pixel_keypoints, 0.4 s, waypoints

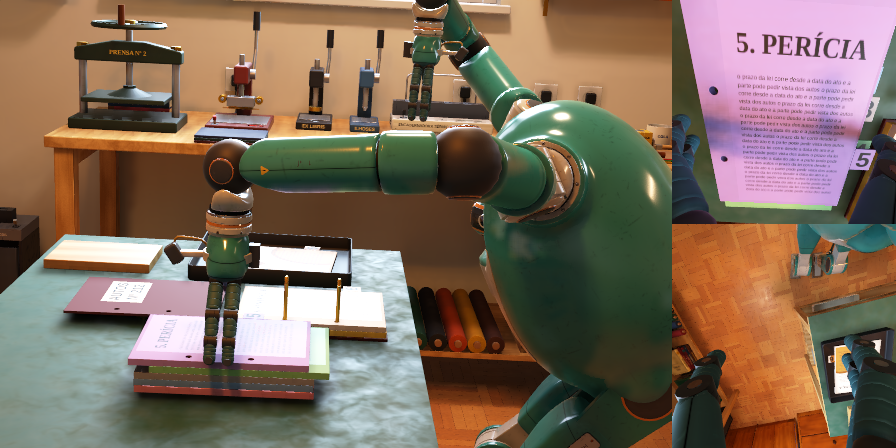R 176 -234 1965, -5 97 25, -21 23 -95, 126, tips 0 -75 146, 12 74 147, -12 74 147. L -149 153 1307, -6 97 24, -2 -25 97, 126, tips 0 98 129, 12 -98 131, -12 -95 133. Base. Camera 538, 5 -97 -25

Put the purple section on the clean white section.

R589239500 L392553502394651502384710502t500500499i500500500m500498498 B500500500
